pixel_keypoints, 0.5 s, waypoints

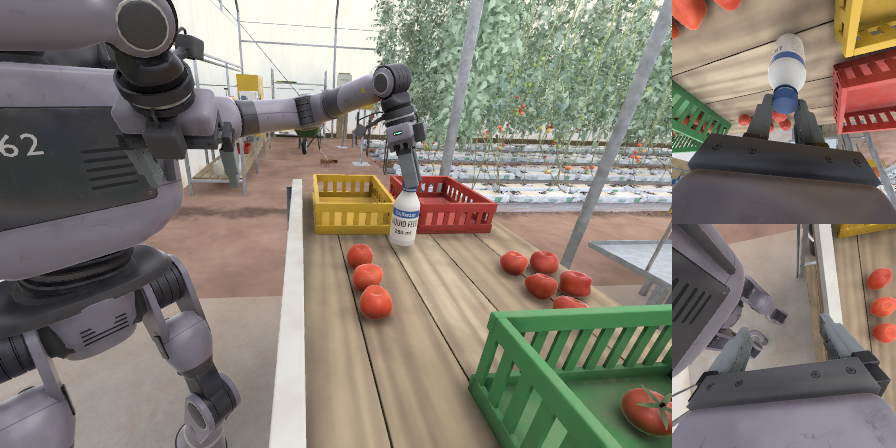R -197 -68 422, -12 52 84, 99 -2 15, 94. L 171 -100 672, 28 92 28, 37 -37 85, 32. Camera 356, 4 -91 -40

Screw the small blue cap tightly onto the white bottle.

R356432652387454702444471576 L525314386543405372540407410
